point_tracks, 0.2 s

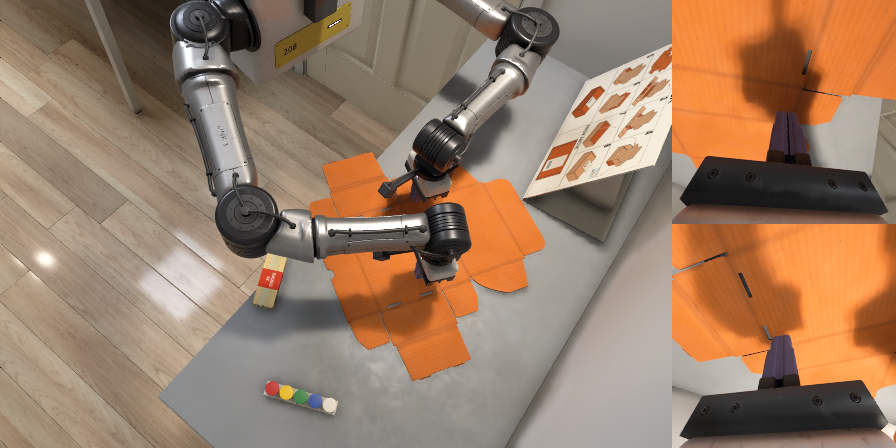R 174 91 1065, -6 46 88, -26 -86 44, 0. L 177 -63 1145, -6 46 89, -34 -84 42, 0. Base. Camera 1893, 6 -47 -88
0: (438.3, 243.3, 0.959)
1: (426.1, 274.5, 1.060)
2: (422.8, 265.3, 1.069)
10: (431.9, 160.5, 1.039)
11: (417.6, 188.8, 1.150)
12: (421.4, 196.7, 1.141)
base: (0.000, 0.000, 0.000)

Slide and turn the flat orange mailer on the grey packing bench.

0: (440.0, 243.2, 0.958)
1: (427.6, 274.5, 1.060)
2: (424.3, 265.2, 1.069)
10: (433.4, 160.3, 1.039)
11: (418.5, 187.8, 1.150)
12: (423.4, 197.6, 1.140)
base: (0.000, 0.000, 0.001)
